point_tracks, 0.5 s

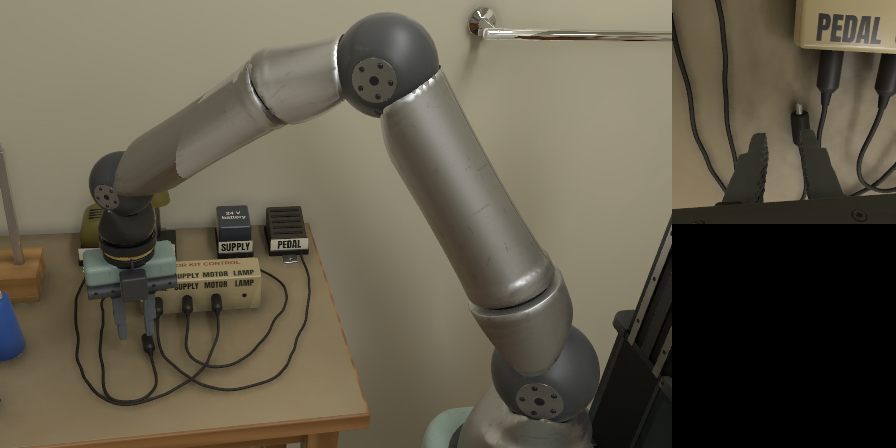R -272 140 983, -8 84 53, 94 -12 33, 24. Camera 701, 8 -84 -53
0: (128.3, 253.2, 0.919)
1: (117.9, 328.4, 0.975)
2: (151.4, 323.0, 0.990)

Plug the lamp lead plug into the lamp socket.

0: (139.2, 264.9, 0.933)
1: (128.3, 338.5, 0.989)
2: (161.0, 332.7, 1.005)
